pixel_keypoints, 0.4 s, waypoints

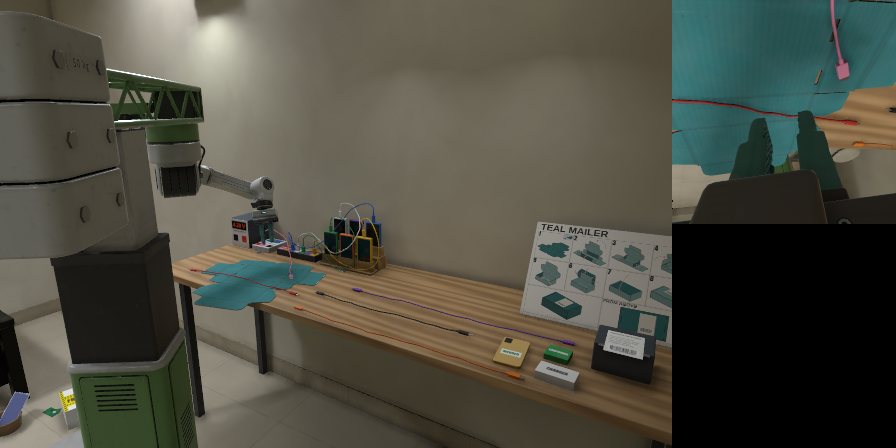R -275 64 1776, 12 97 -21, 99 -14 -7, 23. Base. Camera 626, -3 -97 -25

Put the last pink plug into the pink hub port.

R445497499442537480453536484 B500500500
